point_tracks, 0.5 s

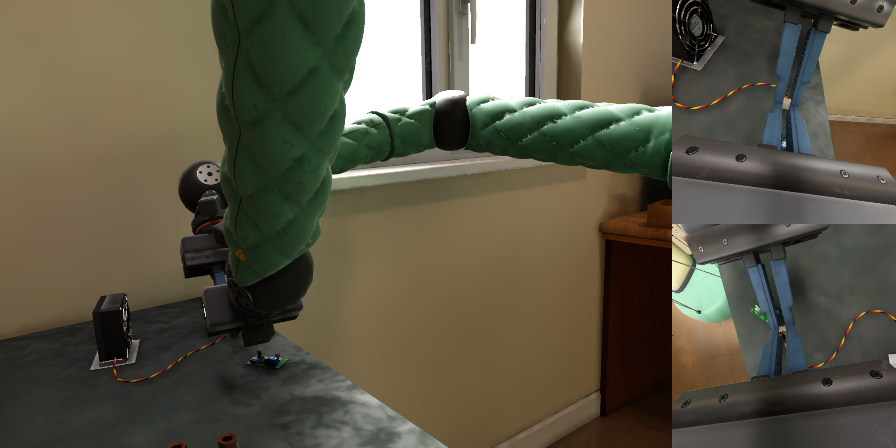R -141 127 698, 29 88 -39, -91 12 -40, 7. L -130 141 677, -31 46 83, 91 -11 40, 7. Camera 293, -6 -98 -17
0: (217.5, 237.5, 0.744)
1: (243.8, 311.5, 0.703)
2: (224.4, 315.2, 0.692)
10: (254.3, 296.9, 0.576)
11: (249.0, 324.3, 0.682)
12: (229.2, 328.3, 0.671)

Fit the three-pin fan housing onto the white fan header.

0: (217.6, 237.6, 0.744)
1: (241.4, 312.1, 0.702)
2: (227.1, 314.8, 0.693)
10: (254.4, 296.7, 0.576)
11: (254.4, 323.1, 0.685)
12: (223.6, 329.3, 0.668)
